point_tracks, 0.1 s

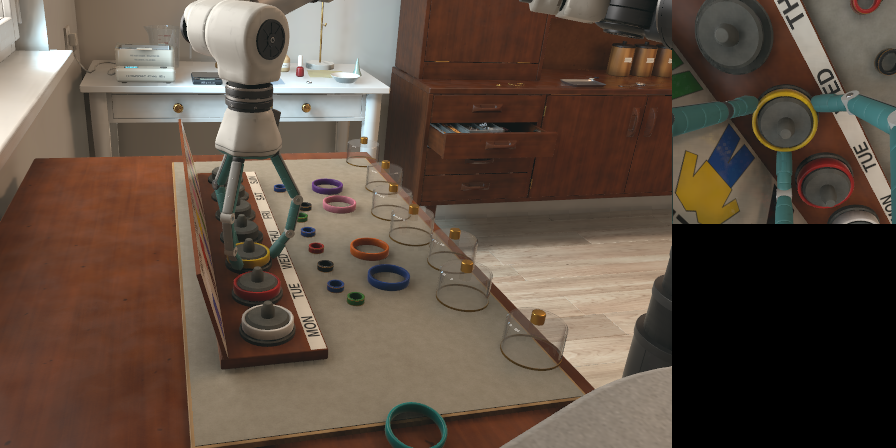R -122 38 894, -6 92 40, 70 32 -64, 54, tips 0 -32 199, 29 17 199, -29 17 199. Base. Camera 438, 6 -92 -40
0: (247.8, 168.2, 0.847)
1: (231.3, 241.0, 0.918)
2: (263.8, 259.7, 0.870)
3: (0.000, -0.032, 0.199)
4: (0.029, 0.017, 0.199)
5: (-0.029, 0.017, 0.199)
base: (0.000, 0.000, 0.000)

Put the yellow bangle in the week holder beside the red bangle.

0: (247.9, 168.6, 0.847)
1: (230.6, 241.0, 0.919)
2: (264.6, 260.6, 0.870)
3: (0.000, -0.034, 0.199)
4: (0.031, 0.018, 0.199)
5: (-0.031, 0.019, 0.199)
